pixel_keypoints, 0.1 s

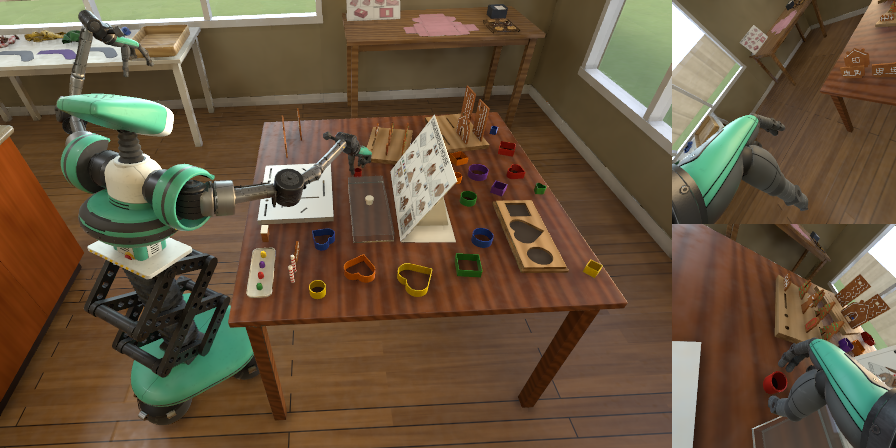R 88 -233 1708, 2 72 69, 57 -57 58, 47, tips 15 16 124, 24 77 125, 6 78 125, -10 41 66, -22 39 60. L -760 -597 1577, 3 74 68, -47 61 -64, 96, tips 15 12 123, 24 -105 124, 6 -106 125, -10 -40 66, -21 -39 59. Base. Camera 1033, -3 -73 -68

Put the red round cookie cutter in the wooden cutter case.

R520382505517423508523414502t500511500i500489500m500490500r500500500l500500500 L291218500t500500500i499500500m500500500r500500500l500500500 B500500500
